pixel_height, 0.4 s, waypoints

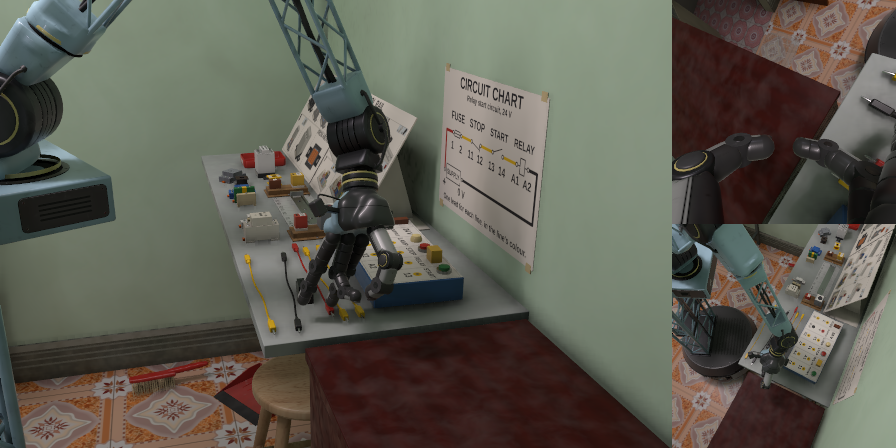R 42 489 1010, 2 84 -54, -60 44 67, 20, tips 0 -23 158, 30 125 157, 0 20 160, -30 125 157. Camera 565, 0 34 94, 100 0 0

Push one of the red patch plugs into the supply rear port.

R355303072500500500499t500500500i500500500m500501500r500500500
